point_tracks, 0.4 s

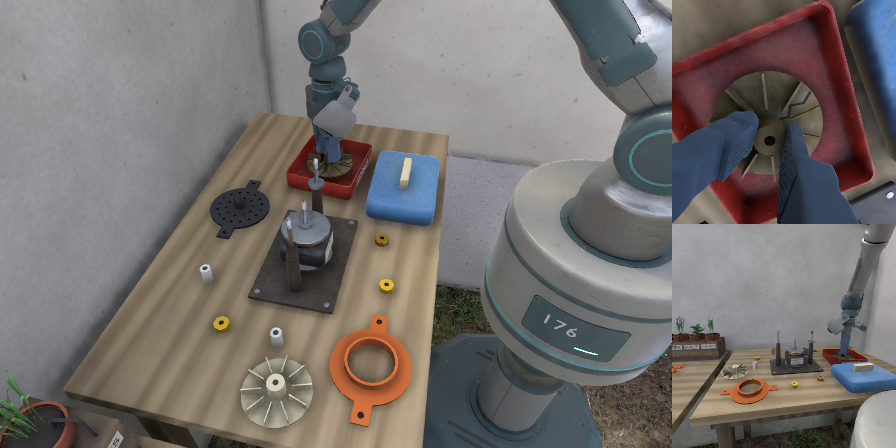R -8 -153 980, 5 78 63, 53 51 -68, 24. Base. Camera 620, 0 -72 -69
0: (327.9, 102.9, 0.905)
1: (326.3, 150.1, 0.995)
2: (336.5, 158.1, 0.965)
base: (0.000, 0.000, 0.000)

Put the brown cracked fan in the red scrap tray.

0: (328.2, 111.5, 0.916)
1: (329.0, 159.4, 0.999)
2: (333.8, 163.3, 0.985)
